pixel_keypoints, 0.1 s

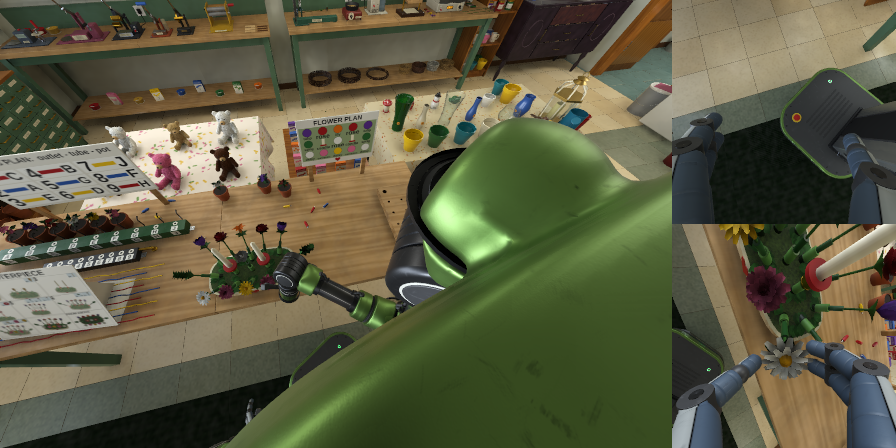R -174 206 817, -24 5 97, -1 -100 5, 49, tips 0 -33 145, 12 32 146, -12 33 147. L -257 712 858, 5 9 99, 98 16 -7, 126, tips 0 75 145, 12 -74 147, -12 -74 147. Base. Head -42 57. Camera 1811, 0 -53 -85

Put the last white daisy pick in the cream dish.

R453593509452593508452571507t500505499i500496499m500496499 L420815500 B500500500
